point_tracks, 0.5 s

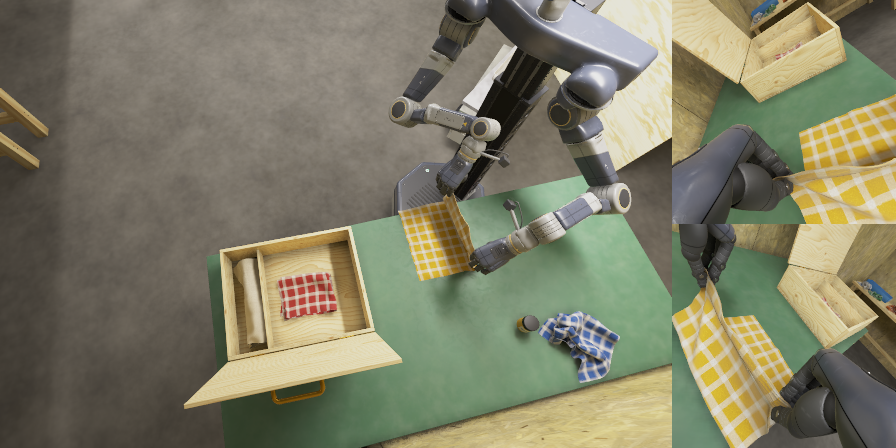R 384 -104 1219, 6 46 88, -73 63 -28, 0, tips 14 38 125, 17 51 125, 3 48 126, -13 47 122, -27 48 110. L 434 107 1132, -6 31 95, 90 -39 18, 0, tips 12 -44 124, 18 -52 126, 3 -49 126, -13 -47 122, -27 -49 109. Base. Camera 2060, 0 -39 -92
0: (457.4, 171.1, 1.113)
1: (450.8, 190.3, 1.222)
2: (447.0, 193.9, 1.217)
3: (0.014, 0.038, 0.125)
4: (0.017, 0.051, 0.125)
5: (0.003, 0.048, 0.126)
6: (-0.013, 0.047, 0.122)
7: (-0.027, 0.048, 0.110)
10: (491.6, 248.0, 1.018)
11: (476.3, 255.9, 1.134)
12: (471.0, 258.5, 1.130)
13: (0.012, -0.044, 0.124)
14: (0.018, -0.052, 0.126)
15: (0.003, -0.049, 0.126)
16: (-0.013, -0.047, 0.122)
17: (-0.027, -0.049, 0.109)
base: (0.000, 0.000, 0.000)

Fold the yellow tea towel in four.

0: (436.2, 181.7, 1.128)
1: (436.1, 196.5, 1.239)
2: (431.7, 200.1, 1.237)
3: (0.018, 0.062, 0.115)
4: (0.019, 0.037, 0.120)
5: (0.005, 0.041, 0.123)
10: (466.6, 256.9, 1.036)
11: (460.3, 261.1, 1.151)
12: (454.6, 263.9, 1.151)
13: (0.017, -0.064, 0.115)
14: (0.020, -0.037, 0.120)
15: (0.005, -0.044, 0.122)
